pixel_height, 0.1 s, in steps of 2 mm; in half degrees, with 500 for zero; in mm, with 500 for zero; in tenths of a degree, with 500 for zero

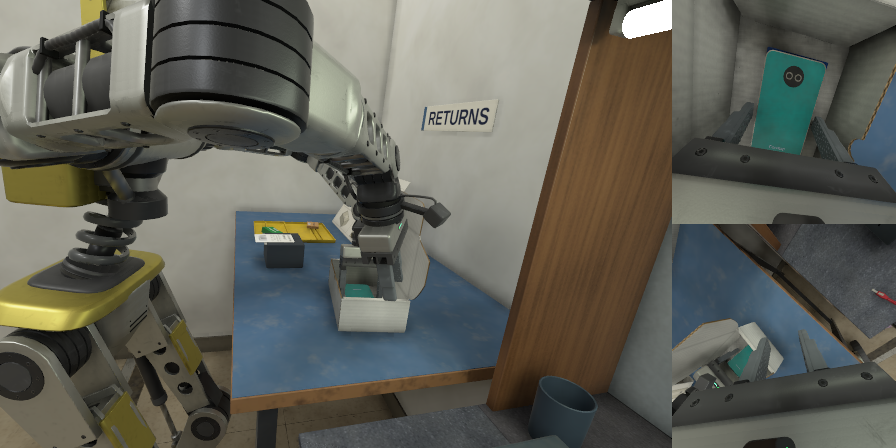R 116 223 504, 29 94 17, -33 27 -90, 40. L 98 367 742, 2 98 -21, -99 0 -11, 82. Base. Camera 1174, 3 25 97, 100 -10 0

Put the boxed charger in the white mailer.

R392283475 L360286413 B500500500
